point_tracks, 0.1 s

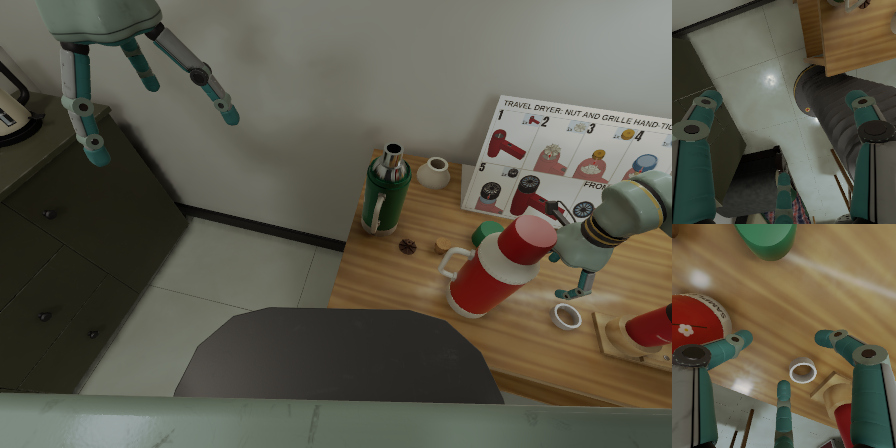R 453 103 620, 0 57 82, 97 21 -14, 80, tips 0 -48 146, 41 24 147, -42 24 147. L -208 -132 343, 0 58 82, 100 1 -1, 142, tips 0 82 147, 71 -41 147, -71 -41 147. Base. Camera 656, 0 -57 -82
0: (585.1, 242.0, 0.522)
1: (520.6, 265.2, 0.627)
2: (570.1, 276.1, 0.613)
3: (0.000, -0.048, 0.146)
4: (0.041, 0.024, 0.147)
5: (-0.042, 0.024, 0.147)
10: (89.8, -12.8, 0.244)
11: (228.0, 113.3, 0.342)
12: (93.0, 112.1, 0.344)
13: (0.000, 0.082, 0.147)
14: (0.071, -0.041, 0.147)
15: (-0.071, -0.041, 0.147)
base: (0.000, 0.000, 0.000)

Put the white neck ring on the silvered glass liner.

0: (608.9, 273.5, 0.517)
1: (539.8, 291.5, 0.623)
2: (590.5, 303.3, 0.609)
3: (0.000, -0.049, 0.146)
base: (0.000, 0.000, -0.001)
